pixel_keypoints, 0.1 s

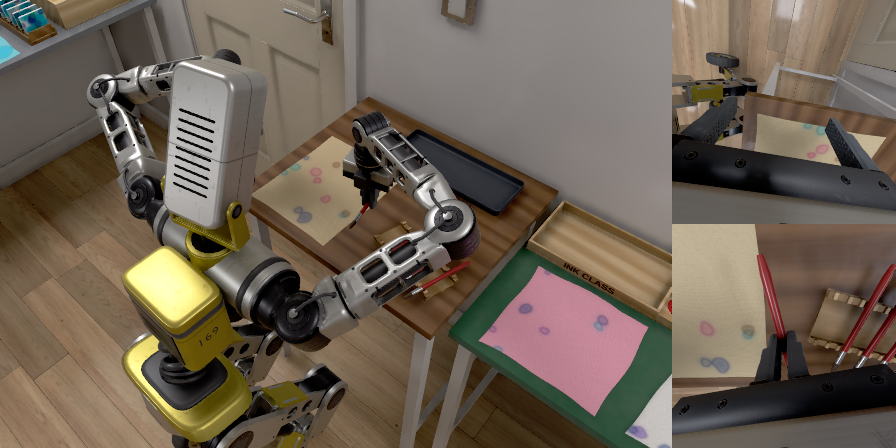R 76 -52 1283, 3 66 75, 86 37 -36, 9. L -234 -201 1377, 3 66 75, 69 -56 46, 110. Base. Camera 1004, -3 -66 -75

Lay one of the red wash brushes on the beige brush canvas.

R520395513516453509525455514 L396316500 B500500500
